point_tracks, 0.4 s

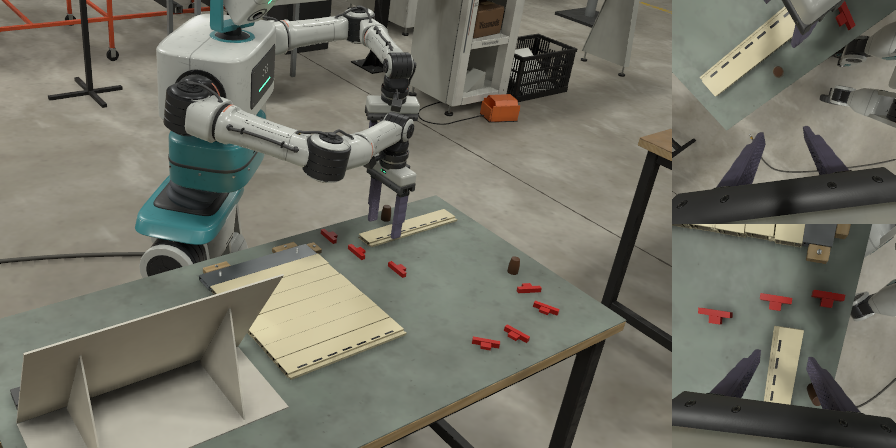R 118 1 1931, -9 86 50, -57 -46 68, 82. L 128 -178 2063, -9 80 59, -99 0 -16, 68. Base. Camera 1006, 8 -86 -50
0: (389.2, 180.0, 1.871)
1: (396.2, 233.0, 1.896)
2: (370.9, 214.1, 1.966)
10: (390.0, 114.8, 1.993)
11: (367.4, 155.0, 2.056)
12: (400.0, 155.4, 2.070)
base: (0.000, 0.000, 0.000)

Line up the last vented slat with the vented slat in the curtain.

0: (388.2, 189.1, 1.884)
1: (390.4, 237.9, 1.923)
2: (374.7, 226.0, 1.966)
10: (390.0, 114.8, 1.993)
11: (367.4, 155.0, 2.056)
12: (400.1, 155.4, 2.070)
